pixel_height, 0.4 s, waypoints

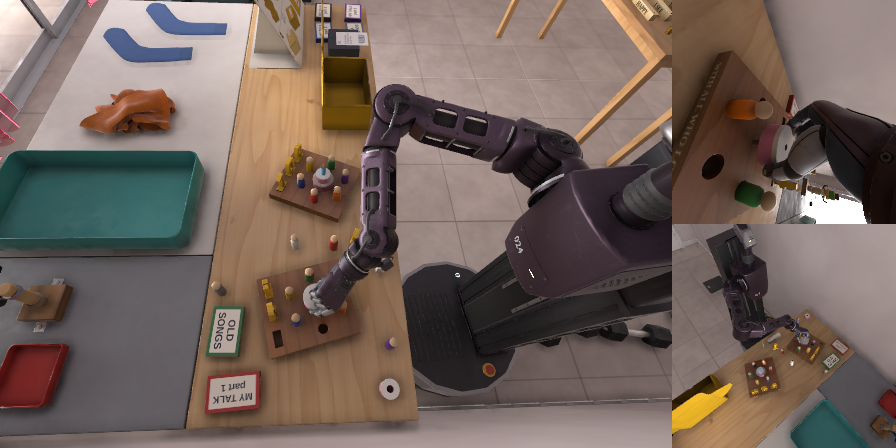R -12 705 193, -59 80 15, -25 -1 -97, 34, tips 13 8 105, 12 72 105, 5 38 53, -9 35 47, -18 35 43. Camera 775, 4 88 47, 100 -4 0

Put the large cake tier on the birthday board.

R316297060500500502485t500514499i501485499m500500500r500500500l501499500
